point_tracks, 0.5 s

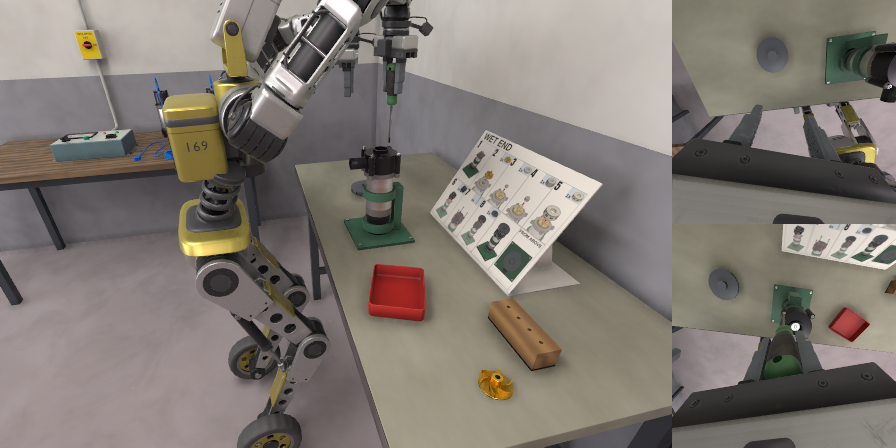R 147 -352 940, 1 87 49, 55 40 -73, 32. L 40 -416 1137, 2 87 49, -14 48 -86, 58. Base. Camera 565, -2 -87 -49
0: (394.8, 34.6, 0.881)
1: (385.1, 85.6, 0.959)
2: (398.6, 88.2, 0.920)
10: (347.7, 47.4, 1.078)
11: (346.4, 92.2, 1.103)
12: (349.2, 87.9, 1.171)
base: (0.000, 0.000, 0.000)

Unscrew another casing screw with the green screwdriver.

0: (394.7, 34.2, 0.879)
1: (395.2, 85.4, 0.954)
2: (388.3, 87.9, 0.922)
10: (347.6, 47.3, 1.078)
11: (346.3, 92.0, 1.103)
12: (349.1, 87.8, 1.170)
